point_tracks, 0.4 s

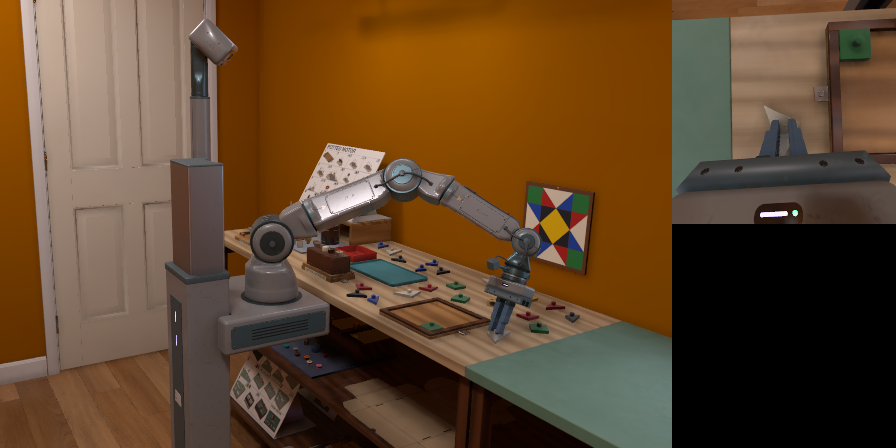R 399 257 1600, -34 94 -3, -58 -19 79, 12. Base. Camera 604, 2 -98 -21
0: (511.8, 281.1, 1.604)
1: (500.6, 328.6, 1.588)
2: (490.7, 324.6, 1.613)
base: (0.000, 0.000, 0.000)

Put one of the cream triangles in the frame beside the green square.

0: (511.8, 277.3, 1.602)
1: (498.8, 324.1, 1.591)
2: (492.5, 321.6, 1.606)
